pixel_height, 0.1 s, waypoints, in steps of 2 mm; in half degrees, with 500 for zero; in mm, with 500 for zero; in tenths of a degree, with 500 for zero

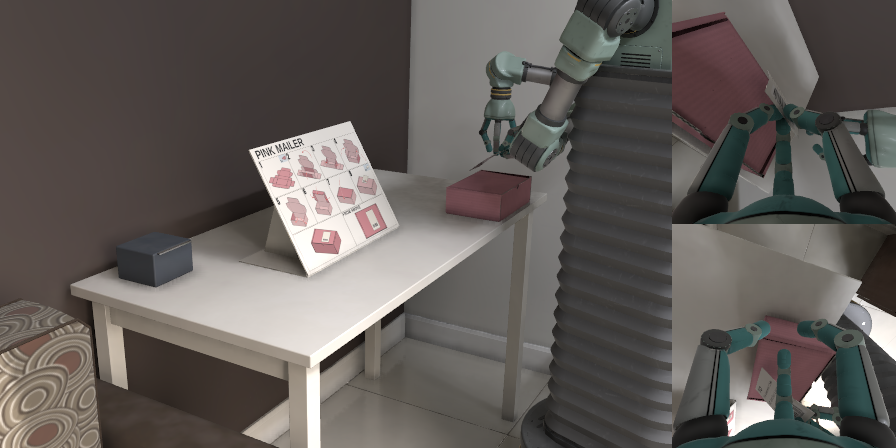R 477 478 2267, -1 100 0, 69 0 -73, 37, tips 0 -27 147, 23 13 146, -23 13 147. L 466 452 2114, -74 47 48, -39 -88 26, 0, tips 0 7 147, 6 -4 147, -6 -4 146. Base. Camera 1373, 0 30 95, 100 0 0

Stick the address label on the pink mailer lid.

R491151448500490500499t500501499i499500500m499500500 L505158450500500500500t500490495i489507493m509507494 B500500500
